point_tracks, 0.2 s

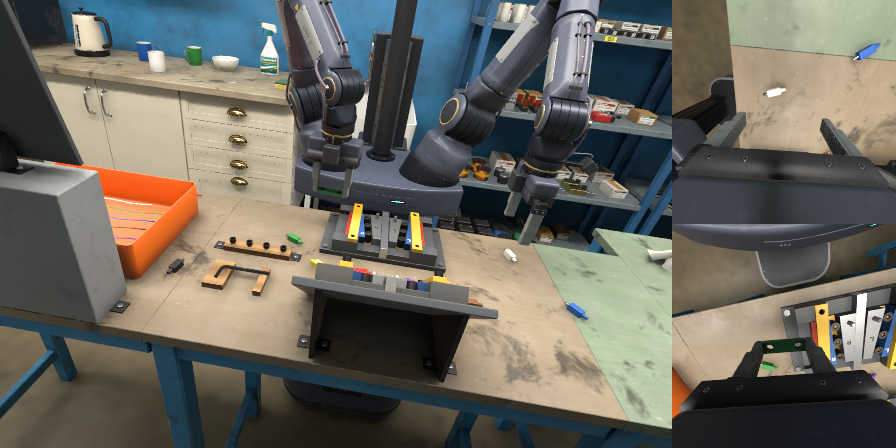R -12 -81 870, -11 85 52, 96 22 -16, 60. L 385 0 808, -10 84 52, -14 51 -85, 108. Base. Camera 487, 10 -85 -52
0: (335.8, 136.9, 0.807)
1: (313.3, 184.0, 0.876)
2: (346.8, 191.3, 0.863)
10: (538.2, 171.2, 0.745)
11: (525.0, 239.5, 0.754)
12: (509.0, 208.6, 0.862)
base: (0.000, 0.000, 0.000)

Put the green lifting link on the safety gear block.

0: (365.7, 141.3, 0.801)
1: (343.1, 189.2, 0.868)
2: (373.2, 194.9, 0.859)
